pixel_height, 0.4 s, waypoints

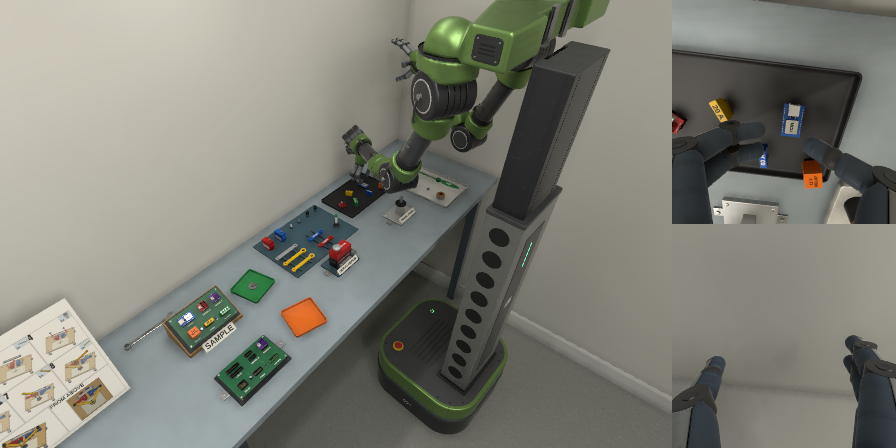R 243 615 1718, -57 21 79, -12 -98 17, 126, tips 0 -75 146, 12 74 147, -12 74 147. L 103 1028 1478, -2 100 -3, 64 4 77, 36, tips 0 27 129, 12 -26 131, -12 -27 131. Base. Camera 1077, -1 65 76, 100 1 0

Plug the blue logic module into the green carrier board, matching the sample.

R397059463500500500500i500500500m500500500 L363180035502502500501t500500500i500500500m500500499 B500500500
